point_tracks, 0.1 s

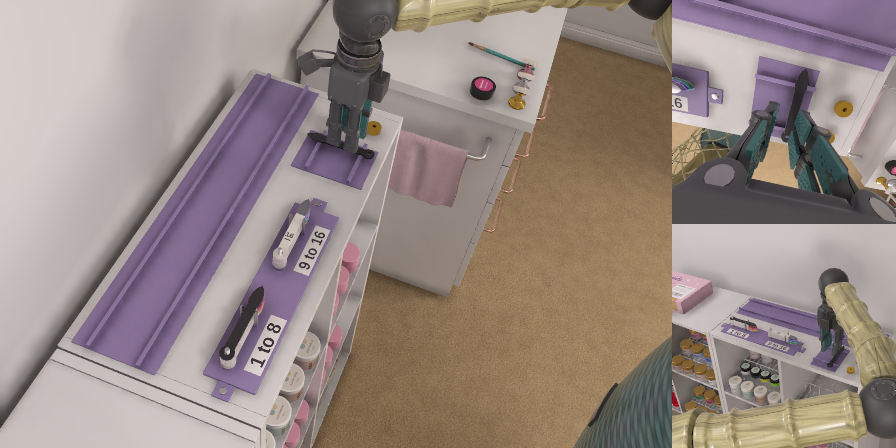R 19 -148 1122, -9 61 79, 41 -70 59, 24. Camera 862, 9 -60 -79
0: (354.8, 72.0, 1.027)
1: (341.0, 139.2, 1.109)
2: (352.1, 121.9, 1.135)

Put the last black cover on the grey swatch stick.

0: (356.5, 76.7, 1.048)
1: (343.6, 142.3, 1.130)
2: (353.0, 124.6, 1.156)
